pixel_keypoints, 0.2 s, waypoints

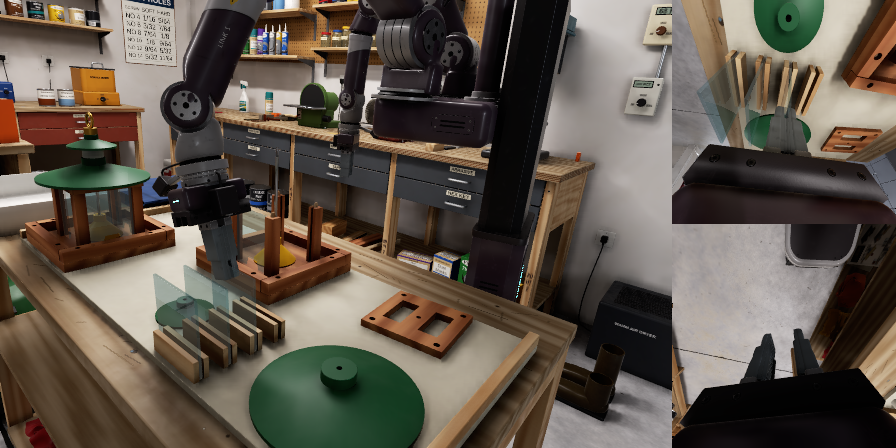R 32 -165 1372, -7 95 31, -26 28 -92, 28. L -155 64 607, 19 97 14, 66 -23 72, 3. Base. Camera 1175, 7 -95 -31

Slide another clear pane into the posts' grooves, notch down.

R512364500511419500507423500 L366411494391535492380540497 B500500500
